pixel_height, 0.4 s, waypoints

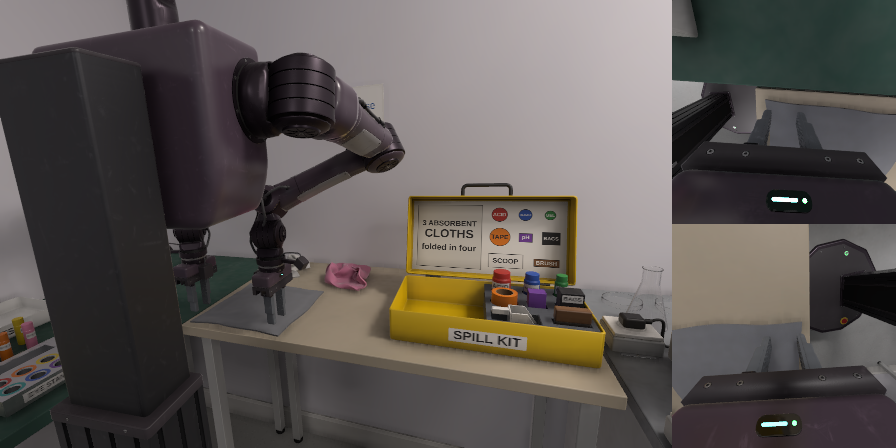R -170 407 821, 0 100 0, -37 0 -93, 36. L -392 405 909, 0 100 0, 37 0 93, 36. Base. Camera 450, -1 22 98, 100 5 0

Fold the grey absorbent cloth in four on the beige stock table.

R276322021500500500500 L202311021500500500500 B500500500
